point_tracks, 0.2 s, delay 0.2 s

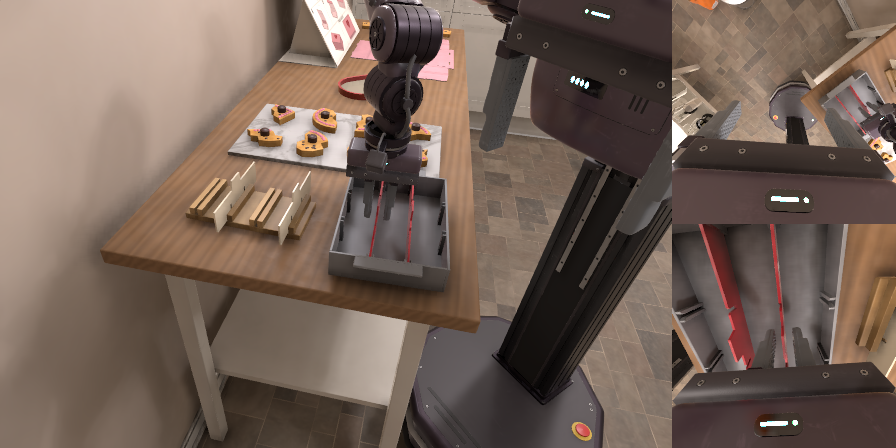R 71 -23 751, -4 78 63, -98 -14 11, 22. L 160 -40 321, -4 78 63, -53 -55 65, 110. Base. Camera 493, 4 -78 -63
0: (384.8, 146.5, 0.675)
1: (389.1, 211.0, 0.749)
2: (364.6, 207.6, 0.753)
10: (632.7, -17.6, 0.246)
11: (488.8, 130.7, 0.364)
12: (644.6, 216.2, 0.279)
base: (0.000, 0.000, 0.000)

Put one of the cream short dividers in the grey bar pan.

0: (375.4, 114.9, 0.646)
1: (380.7, 185.4, 0.719)
2: (355.3, 181.8, 0.724)
10: (633.5, -17.8, 0.246)
11: (489.2, 130.5, 0.363)
12: (645.0, 216.0, 0.279)
